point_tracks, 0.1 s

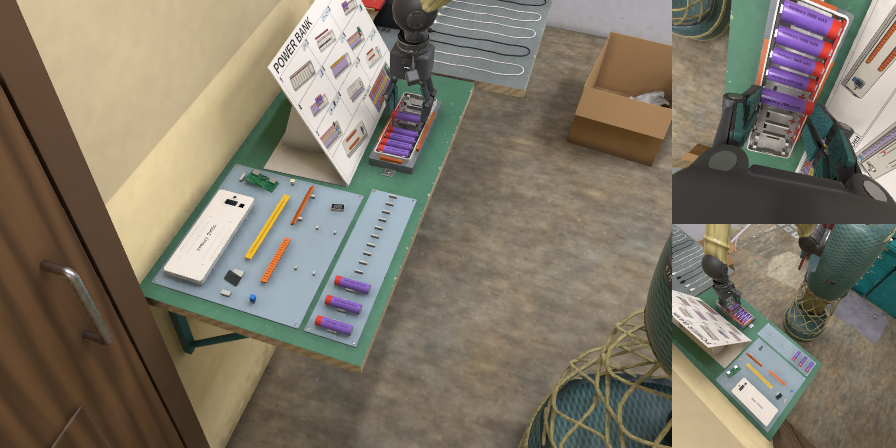R 158 -255 1379, 3 67 74, -93 -25 26, 64. Camera 926, -3 -67 -74
0: (411.0, 58.1, 1.290)
1: (426.6, 109.6, 1.368)
2: (389.5, 101.9, 1.390)

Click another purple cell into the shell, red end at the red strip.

0: (410.2, 63.3, 1.299)
1: (423.6, 113.7, 1.378)
2: (391.1, 106.8, 1.398)
